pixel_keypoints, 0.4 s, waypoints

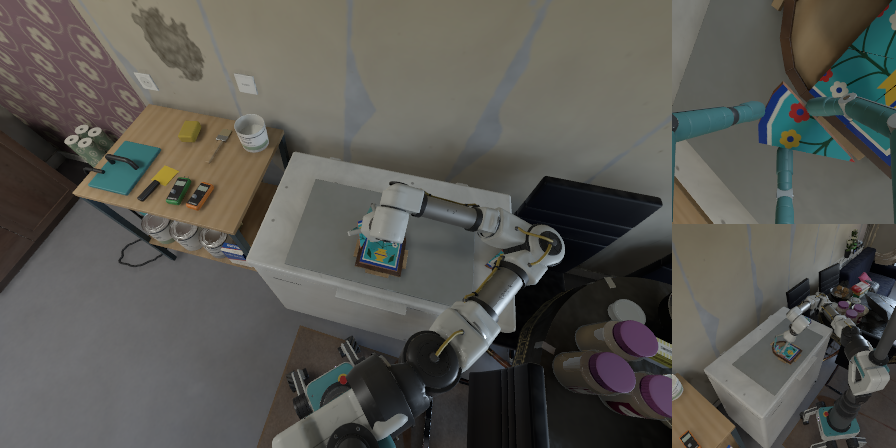R 97 8 936, -9 1 100, -18 98 -3, 41, tips 0 -25 199, 25 14 199, -23 14 200. Base. Camera 931, 0 -47 -88

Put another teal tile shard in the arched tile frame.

R555500510553499509542509509t500505499i494498499m506496498 B500499500
